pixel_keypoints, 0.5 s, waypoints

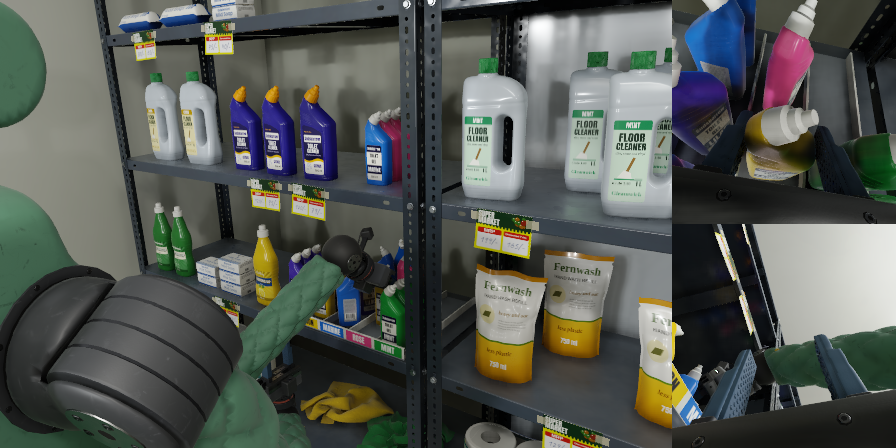R -142 287 1298, -5 -95 -29, -63 26 -73, 55. L 129 152 1348, 56 41 72, 74 16 -66, 56. Base. Camera 642, -6 -96 -29

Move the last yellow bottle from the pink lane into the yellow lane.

R443746500450670500428691500 L519560484556591487534581483 B500500500
